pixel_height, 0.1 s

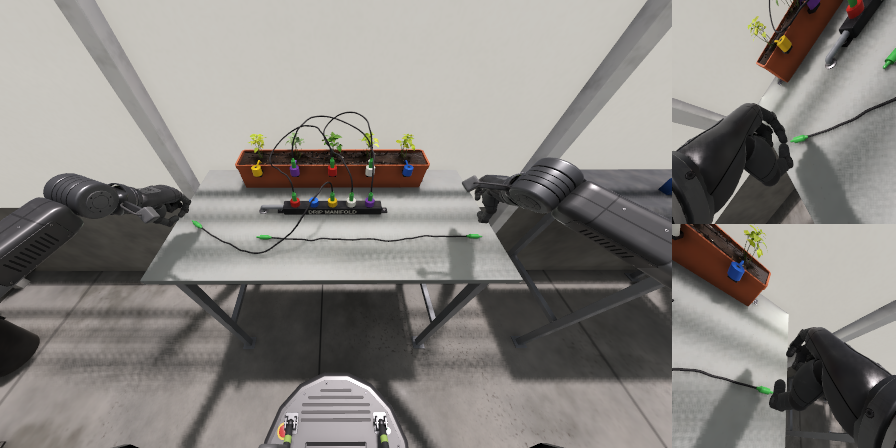R 376 418 424, 10 99 12, 21 -14 97, 25, tips 17 19 106, 17 74 107, 6 44 74, -10 40 66, -21 39 60. L -435 457 425, -12 98 12, -31 8 -95, 0, tips 18 -37 104, 20 -53 107, 7 -45 62, -10 -43 56, -22 -42 50. Base. Head 0 45. Camera 534, 0 75 66, 100 0 0

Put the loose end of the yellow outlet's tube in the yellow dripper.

R480219076489490487501t500500500i500500500m500500501l500500500 L180214083499518510501t501492495i502507494m499501508r500502507l501502506
